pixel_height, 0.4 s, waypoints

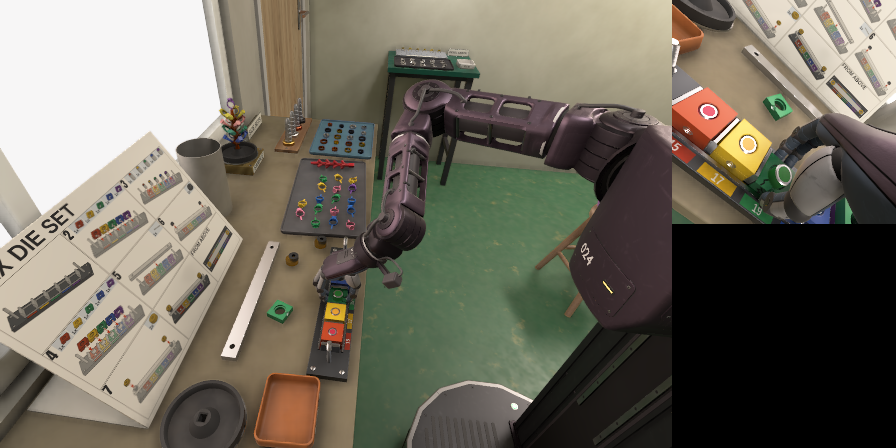R 20 540 446, 0 100 0, -99 0 12, 32, tips 13 17 104, 20 61 106, 5 62 106, -8 33 52, -18 33 47. Camera 568, 2 63 78, 100 -3 0

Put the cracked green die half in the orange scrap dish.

R337285059500500500485t501513497i499493499m500492498r500500497l500501497
